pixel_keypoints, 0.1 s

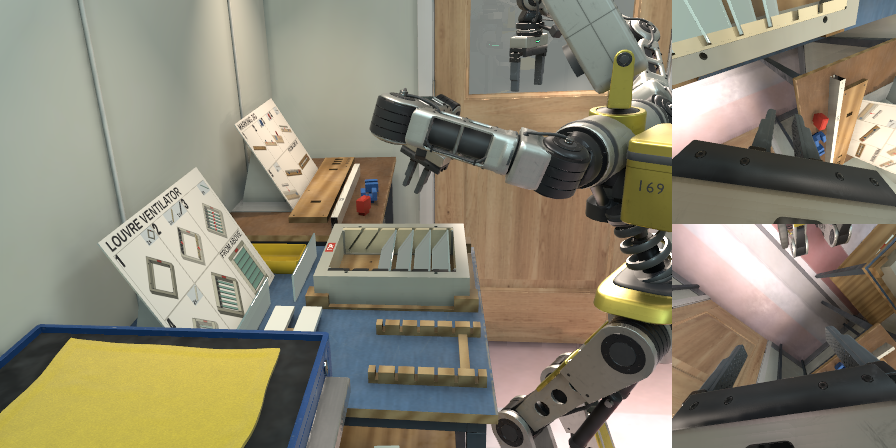R 499 -368 1603, 6 93 36, -70 29 -65, 110. L 189 -97 1508, -26 76 60, -76 -54 36, 24. Base. Camera 609, -6 -93 -36

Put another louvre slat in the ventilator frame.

R691218500 L571383490548441487567455486 B500500500
